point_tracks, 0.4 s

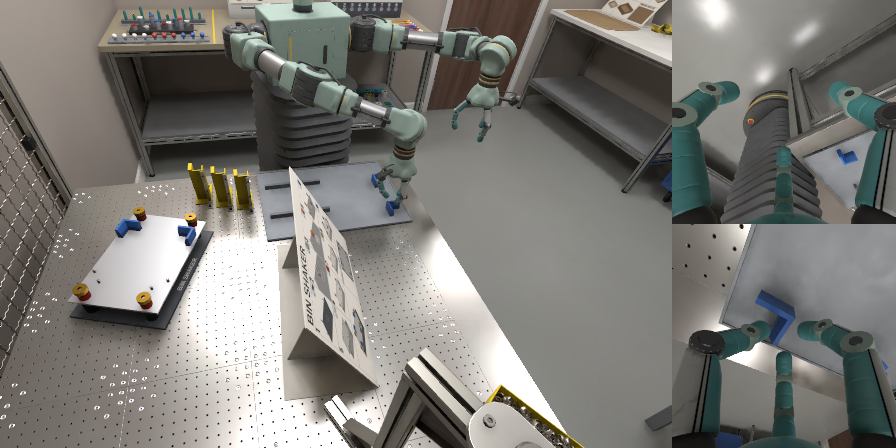R 179 -86 1141, -6 72 69, -24 -68 69, 31, tips 0 -24 147, 20 12 146, -20 12 147. L 448 -312 1222, -5 72 69, 18 68 -71, 94, tips 0 55 146, 47 -27 147, -47 -27 147. Base. Camera 767, 6 -72 -69
0: (400.5, 162.1, 1.058)
1: (396.5, 200.2, 1.123)
2: (390.7, 189.7, 1.159)
3: (0.000, -0.024, 0.147)
4: (0.020, 0.012, 0.146)
5: (-0.020, 0.012, 0.147)
10: (483.6, 92.7, 1.139)
11: (479.5, 137.0, 1.181)
12: (464.2, 119.5, 1.262)
13: (0.000, 0.055, 0.146)
14: (0.047, -0.027, 0.147)
15: (-0.047, -0.027, 0.147)
base: (0.000, 0.000, 0.000)

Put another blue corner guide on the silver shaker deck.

0: (399.0, 170.7, 1.078)
1: (395.1, 207.5, 1.144)
2: (389.4, 197.0, 1.179)
3: (0.000, -0.023, 0.146)
10: (483.5, 92.7, 1.139)
11: (479.5, 137.0, 1.182)
12: (464.2, 119.6, 1.262)
14: (0.048, -0.028, 0.147)
15: (-0.047, -0.027, 0.146)
